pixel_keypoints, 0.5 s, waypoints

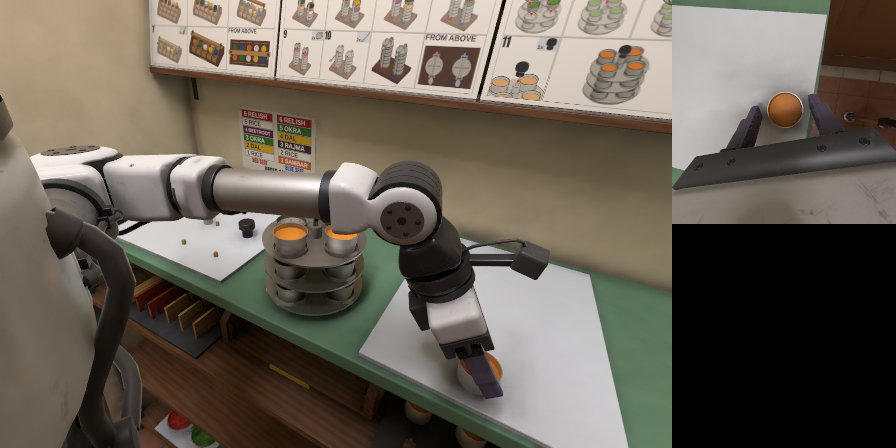R 174 160 382, 48 81 34, -16 47 -87, 66. Camera 364, 5 -88 -48

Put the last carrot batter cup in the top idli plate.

R605596512634665510651755512
